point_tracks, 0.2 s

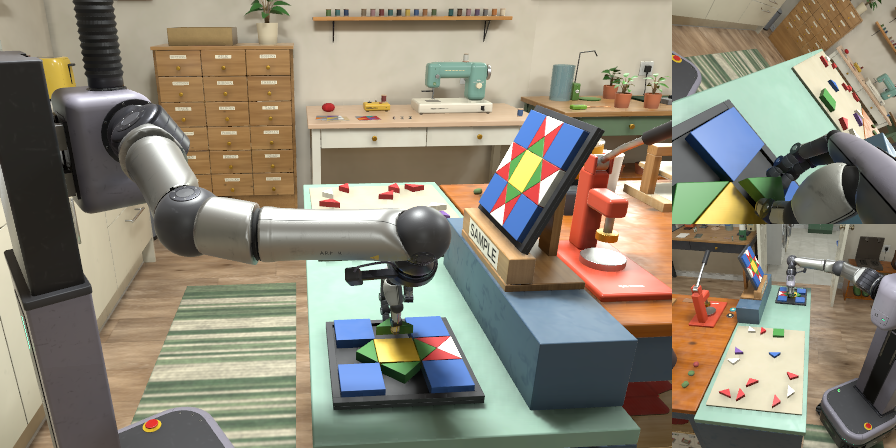R 85 144 806, 1 93 35, -8 -35 93, 17, tips 13 23 104, 21 52 106, 5 54 105, -9 36 47. Base. Camera 1269, 0 -93 -36
0: (394.4, 245.3, 0.763)
1: (394.3, 326.0, 0.789)
2: (389.8, 313.1, 0.823)
3: (0.013, 0.023, 0.104)
4: (0.021, 0.052, 0.106)
5: (0.005, 0.054, 0.105)
6: (-0.009, 0.036, 0.047)
base: (0.000, 0.000, 0.000)

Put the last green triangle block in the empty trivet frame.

0: (393.9, 247.1, 0.763)
1: (392.3, 324.7, 0.796)
2: (389.9, 316.9, 0.817)
3: (0.014, 0.035, 0.102)
4: (0.019, 0.045, 0.104)
5: (0.006, 0.049, 0.104)
